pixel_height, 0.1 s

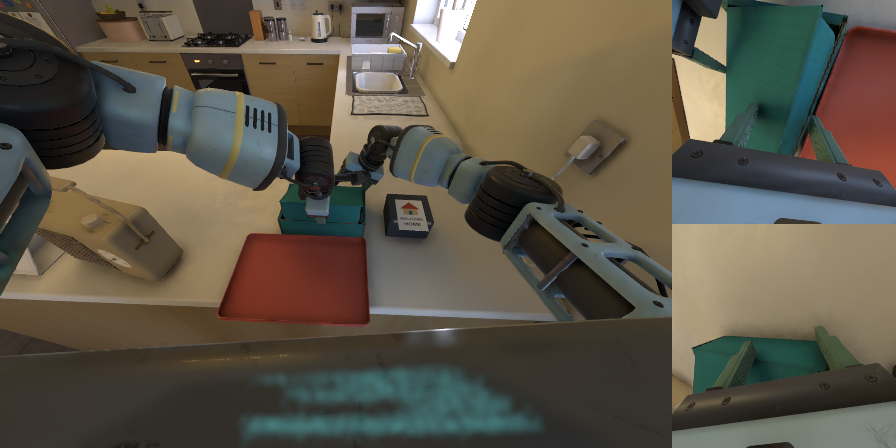R 39 468 565, -41 89 19, 91 42 4, 80. L -35 416 423, 1 91 42, -6 42 -91, 67. Base. Head -3 49. Camera 525, 0 75 66, 100 0 0

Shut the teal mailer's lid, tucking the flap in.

R347187056500500500500 L322210099492500500503 B500500500
